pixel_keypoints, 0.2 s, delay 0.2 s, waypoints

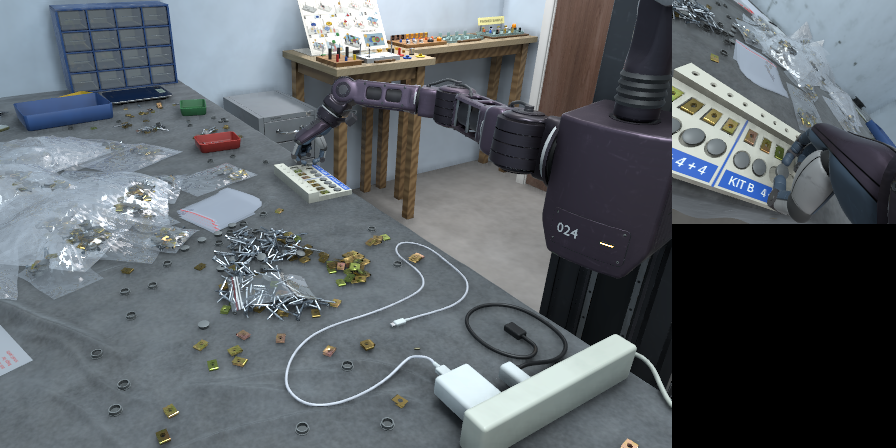R -67 -144 1366, -1 89 45, -98 9 -20, 6, tips 14 25 90, 15 51 91, 5 37 57, -9 35 51, -18 34 47. Base. Camera 512, 1 -89 -45

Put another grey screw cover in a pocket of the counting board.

R471346503476416502469416503t501502499i500498499m500500500r500500500l501500499 B500500500
